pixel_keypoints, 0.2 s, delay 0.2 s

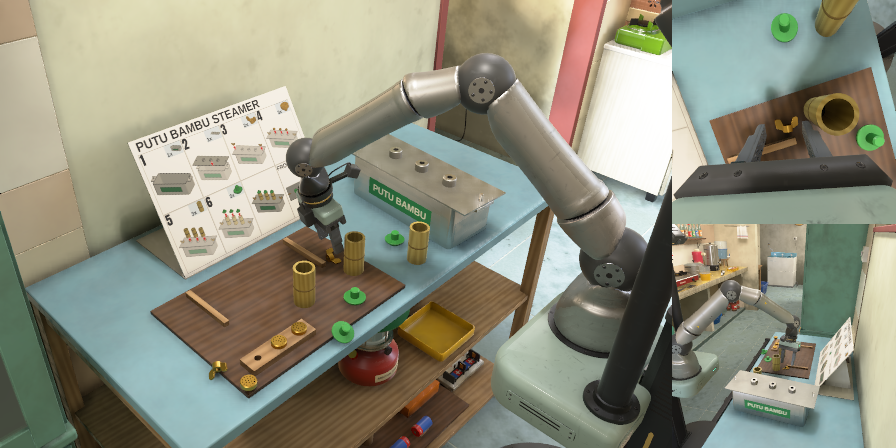R -12 35 1426, 20 72 66, 54 49 -69, 51. Camera 896, 2 -82 -57

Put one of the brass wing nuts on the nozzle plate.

R486468510486521507502548506
